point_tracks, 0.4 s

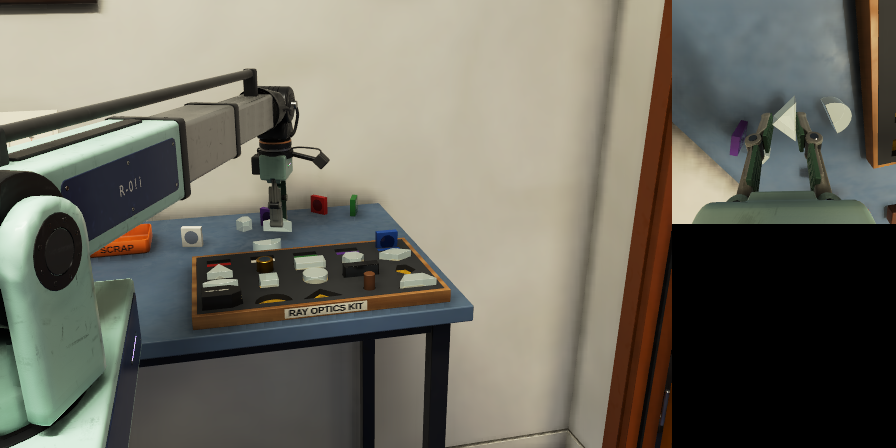R -117 -15 1318, 1 94 33, -14 33 -93, 29. Base. Camera 462, -2 -94 -33
0: (275.1, 158.0, 1.279)
1: (280.3, 211.9, 1.341)
2: (275.0, 219.5, 1.296)
base: (0.000, 0.000, 0.000)

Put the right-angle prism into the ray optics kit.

0: (284.7, 156.1, 1.182)
1: (287.9, 216.8, 1.230)
2: (286.8, 220.2, 1.211)
